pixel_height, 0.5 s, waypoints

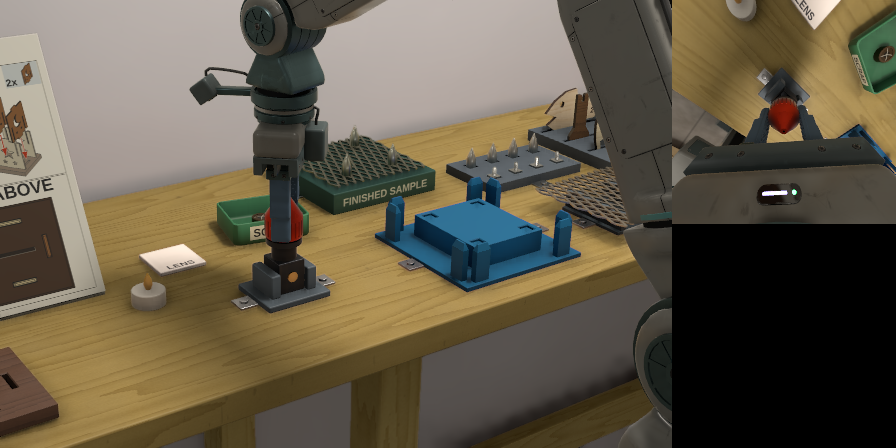R -49 488 1126, 0 100 -1, 13 1 99, 40. Camera 576, 1 40 92, 100 -1 0

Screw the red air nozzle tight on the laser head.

R283221088500549500511
